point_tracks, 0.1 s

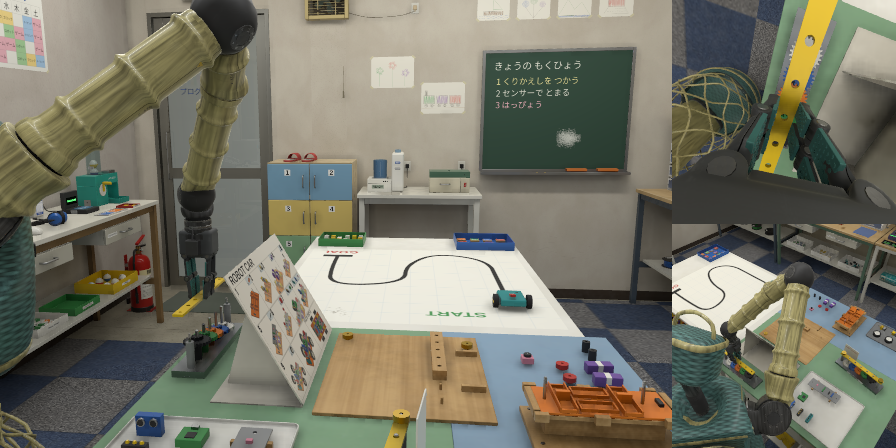R -326 157 1409, 1 98 18, 99 2 -13, 23. Base. Camera 1309, -1 -98 -18
0: (197.8, 239.4, 1.387)
1: (191.7, 287.6, 1.412)
2: (208.9, 288.1, 1.406)
base: (0.000, 0.000, 0.000)

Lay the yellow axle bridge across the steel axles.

0: (198.4, 247.6, 1.391)
1: (196.9, 295.7, 1.414)
2: (204.8, 296.0, 1.411)
